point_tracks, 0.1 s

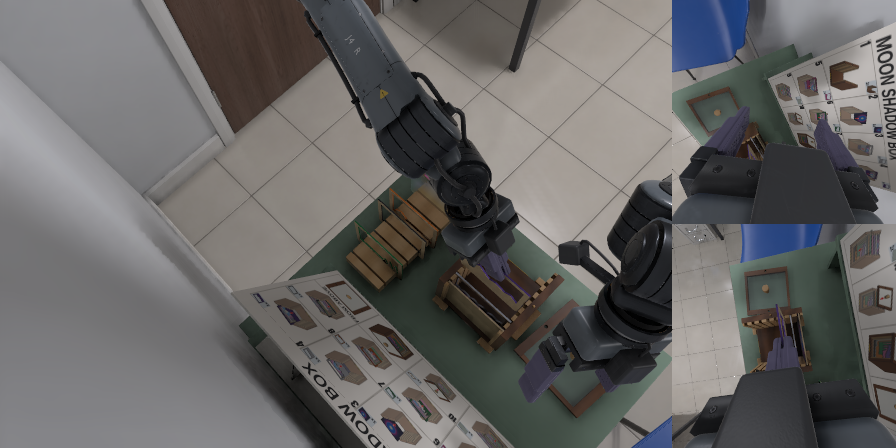R 242 67 829, 43 64 64, -73 66 -18, 2. L 272 183 641, -15 69 71, -97 4 -24, 94. Base. Camera 1039, -10 -36 -93
0: (474.7, 215.6, 0.753)
1: (501.2, 262.5, 0.831)
2: (491.3, 272.4, 0.827)
10: (622.3, 322.0, 0.557)
11: (525.6, 386.0, 0.628)
12: (610.9, 375.5, 0.655)
base: (0.000, 0.000, 0.000)

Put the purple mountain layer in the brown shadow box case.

0: (478.2, 219.1, 0.757)
1: (503.7, 266.2, 0.835)
2: (494.8, 275.1, 0.831)
10: (621.7, 321.6, 0.557)
11: (525.0, 385.5, 0.628)
12: (610.3, 374.9, 0.656)
